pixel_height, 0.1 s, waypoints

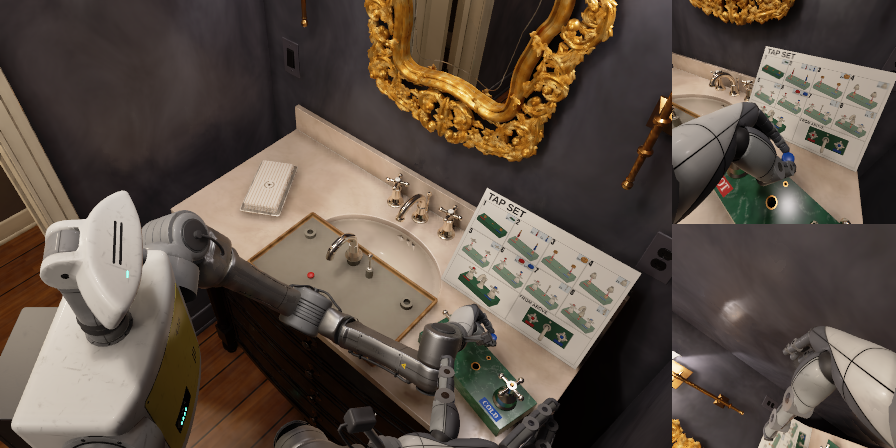R 183 600 288, 50 13 85, 86 3 -51, 104, tips 9 -10 133, 25 112 135, 7 113 135, -11 113 131. L 358 1133 671, 67 74 -2, -4 1 -100, 6, tips 16 -34 134, 17 -65 136, 7 -48 71, -11 -45 63. Base. Camera 1288, 0 74 67, 100 1 0

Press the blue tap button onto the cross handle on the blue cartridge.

R494385688500500500500 L504361156499515500494t501489496i501511497m500499497r500499498 B500500500
